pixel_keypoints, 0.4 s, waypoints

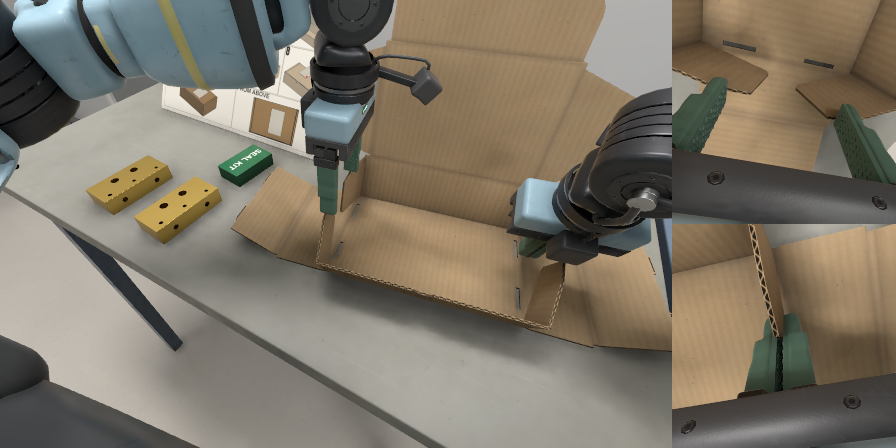R 257 30 427, 11 39 92, 95 22 -21, 2. L 6 -56 431, -2 70 72, -33 67 -66, 84. Base. Head 19 47. Camera 373, 0 -68 -73

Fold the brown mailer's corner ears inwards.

R747468505676525507713537494 L508327547497471576512429508 B500500500 E500500
